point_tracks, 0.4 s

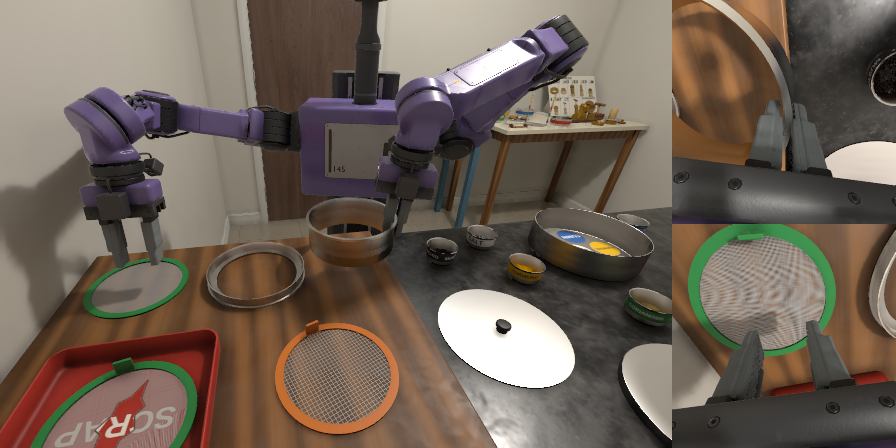R -321 53 523, 1 94 34, 99 -6 14, 42. L 104 5 595, -14 86 49, 99 16 0, 11. Base. Camera 370, 2 -87 -49
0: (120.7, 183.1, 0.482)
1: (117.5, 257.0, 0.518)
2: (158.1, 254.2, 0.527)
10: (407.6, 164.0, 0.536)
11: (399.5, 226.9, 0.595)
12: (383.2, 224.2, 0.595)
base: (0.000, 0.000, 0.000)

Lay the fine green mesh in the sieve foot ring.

0: (126.1, 173.1, 0.524)
1: (129.0, 236.0, 0.582)
2: (163.8, 235.5, 0.584)
10: (407.7, 163.7, 0.536)
11: (396.8, 226.2, 0.595)
12: (386.0, 224.4, 0.595)
